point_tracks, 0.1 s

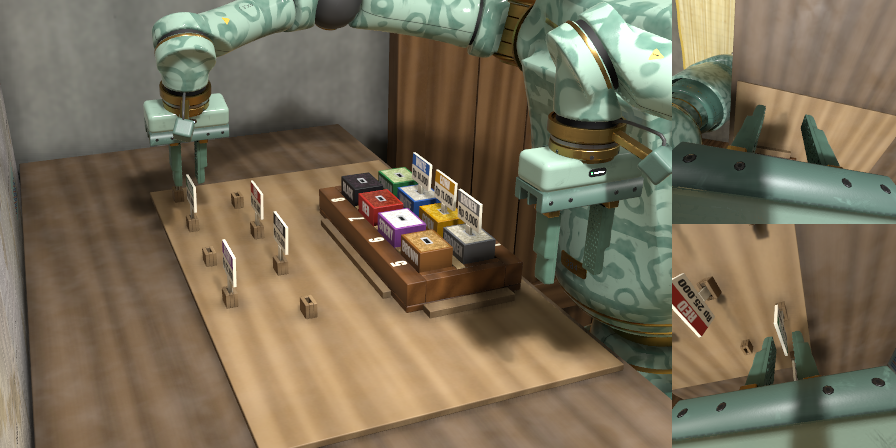R -217 -73 1209, -8 77 63, -94 15 -31, 22. L 232 40 813, 1 91 42, -94 15 -31, 45. Base. Camera 541, -1 -91 -42
0: (185.1, 103.5, 1.134)
1: (201.8, 172.0, 1.216)
2: (173.6, 175.7, 1.203)
10: (582.3, 149.2, 0.763)
11: (540.1, 269.3, 0.803)
12: (596.1, 258.3, 0.823)
base: (0.000, 0.000, 0.000)

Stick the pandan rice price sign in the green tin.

0: (186.3, 114.6, 1.140)
1: (203.0, 181.9, 1.222)
2: (175.0, 185.7, 1.210)
10: (582.4, 149.3, 0.763)
11: (540.1, 269.4, 0.803)
12: (596.1, 258.4, 0.823)
